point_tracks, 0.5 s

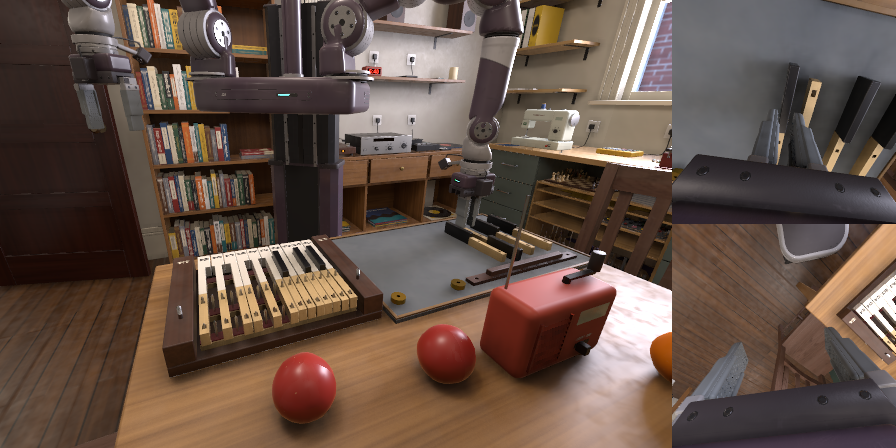R -447 -203 630, -1 93 37, 96 11 -25, 94. L 329 -8 791, -2 93 37, 92 -12 36, 17. Base. Camera 341, 1 -93 -36
0: (98.3, 55.7, 0.586)
1: (92.5, 121.7, 0.645)
2: (136.8, 123.4, 0.616)
10: (472.9, 173.2, 0.747)
11: (470.0, 219.1, 0.798)
12: (458.7, 220.9, 0.785)
base: (0.000, 0.000, 0.000)

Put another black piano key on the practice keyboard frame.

0: (98.3, 55.7, 0.587)
1: (92.6, 121.8, 0.645)
2: (136.8, 123.4, 0.616)
10: (471.9, 181.9, 0.755)
11: (469.2, 226.7, 0.805)
12: (457.9, 228.7, 0.792)
